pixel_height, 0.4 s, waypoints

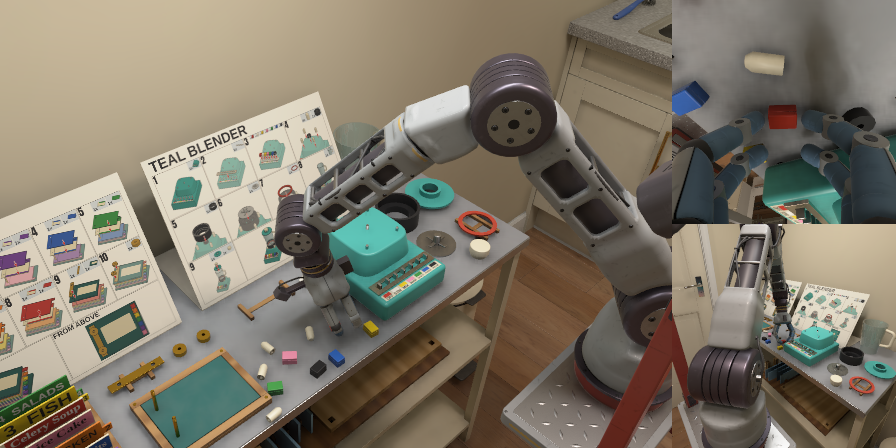R 33 900 833, 30 95 11, -33 0 94, 33, tips 18 -25 147, 18 24 146, -18 24 147, -18 -24 146. Base. Camera 924, 2 63 77, 100 -2 0

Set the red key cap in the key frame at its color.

R341315022500500500492t500506499i500496500m500495500r500504500 B500500500
